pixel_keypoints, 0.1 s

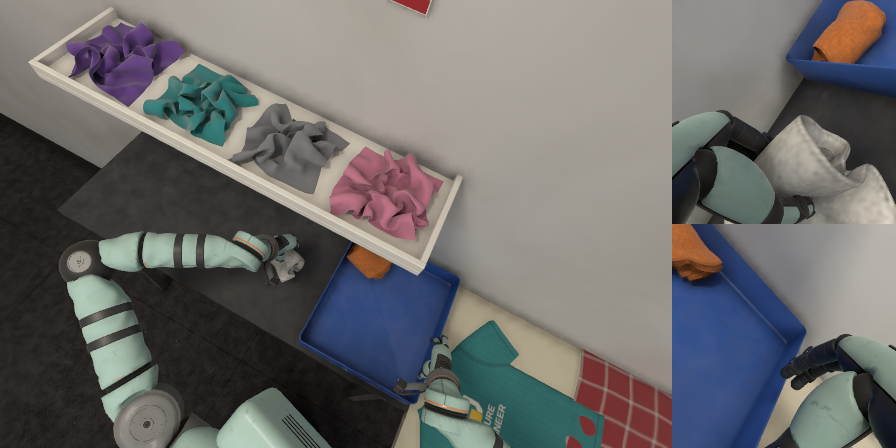R 215 313 838, -8 38 92, 47 -80 37, 74, tips 13 -4 105, 18 82 106, 3 82 105. L -129 82 940, -11 44 89, -69 62 -38, 14, tips 13 -26 105, 18 -51 105, 4 -53 105. Base. Camera 1776, 12 -45 -89

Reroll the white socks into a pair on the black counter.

R609695500t500500500i500499500m500500500 L454506481448542479454536476t500494498i500504499m500501500 B500500500
